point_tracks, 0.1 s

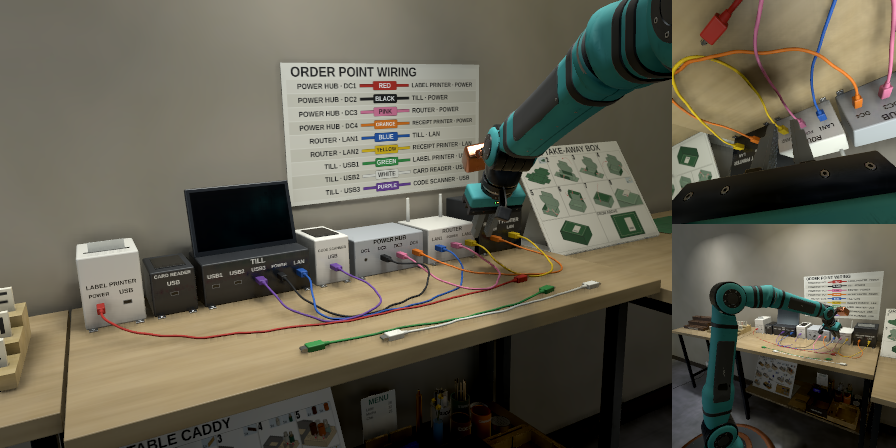R 317 14 1111, -4 70 72, -99 7 -11, 19. Camera 330, -5 -98 -19
0: (495.4, 188.3, 1.025)
1: (489.6, 228.9, 1.114)
2: (472.5, 230.1, 1.109)

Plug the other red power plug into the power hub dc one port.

0: (492.9, 189.1, 1.011)
1: (495.2, 230.3, 1.095)
2: (476.8, 230.8, 1.099)
